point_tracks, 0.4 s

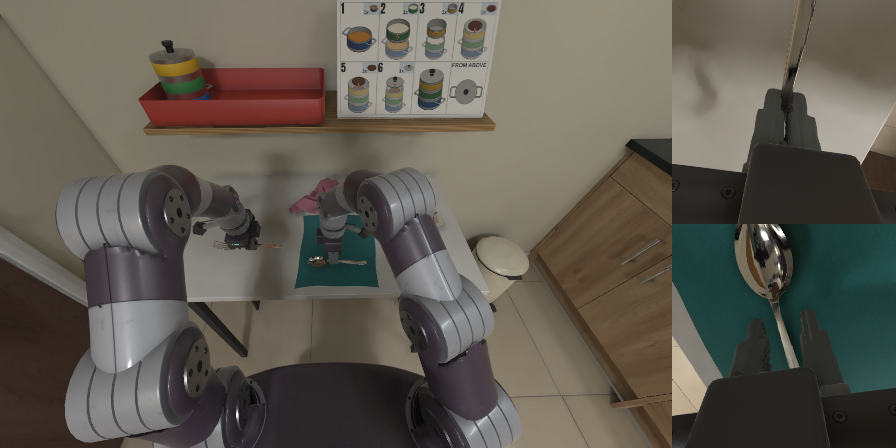R -7 98 780, 0 67 75, 1 -75 67, 28. L -245 59 727, 0 47 88, 0 88 -47, 7. Base. Head 0 48. Camera 686, 0 -67 -74
0: (332.3, 229.8, 0.690)
1: (332.6, 261.1, 0.764)
2: (332.8, 248.4, 0.796)
10: (236.5, 223.9, 0.621)
11: (250.0, 247.5, 0.720)
12: (251.4, 239.0, 0.733)
base: (0.000, 0.000, 0.000)
head: (-0.001, 0.838)

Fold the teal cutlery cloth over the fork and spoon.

0: (344.2, 226.6, 0.664)
1: (343.3, 259.9, 0.737)
2: (343.0, 245.7, 0.771)
10: (246.6, 225.7, 0.626)
11: (258.6, 248.5, 0.726)
12: (259.8, 240.8, 0.738)
